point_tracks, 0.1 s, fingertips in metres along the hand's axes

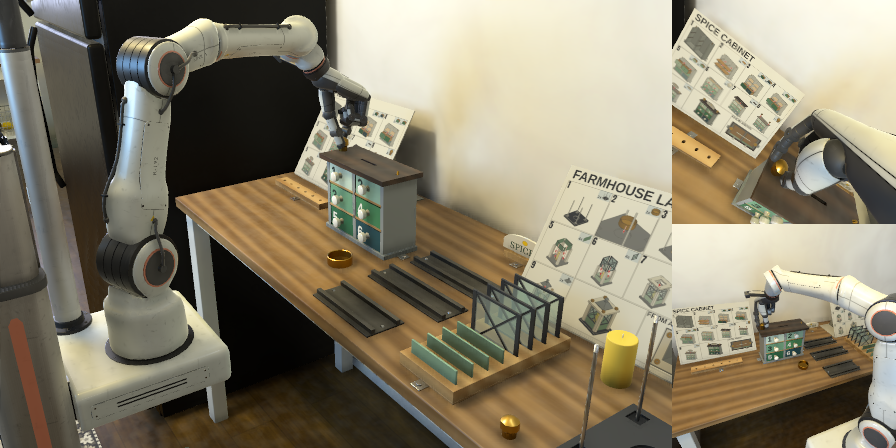R 15 -216 1689, 2 92 39, 84 -23 49, 0, tips 3 52 176, 39 80 178, 9 63 99, -14 58 88, -31 57 79. Base. Camera 694, -2 -92 -39
0: (340.2, 89.5, 1.642)
1: (337.7, 137.7, 1.684)
2: (344.3, 136.4, 1.694)
3 thumb: (0.003, 0.052, 0.176)
4 index: (0.039, 0.080, 0.178)
5 middle: (0.009, 0.063, 0.099)
6 ring: (-0.014, 0.058, 0.088)
7 little: (-0.031, 0.057, 0.079)
base: (0.000, 0.000, 0.000)

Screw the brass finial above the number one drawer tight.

0: (340.3, 89.4, 1.642)
1: (337.8, 137.6, 1.685)
2: (344.4, 136.3, 1.694)
3 thumb: (0.016, 0.061, 0.175)
4 index: (0.034, 0.072, 0.175)
5 middle: (0.009, 0.063, 0.098)
6 ring: (-0.014, 0.058, 0.089)
7 little: (-0.030, 0.058, 0.078)
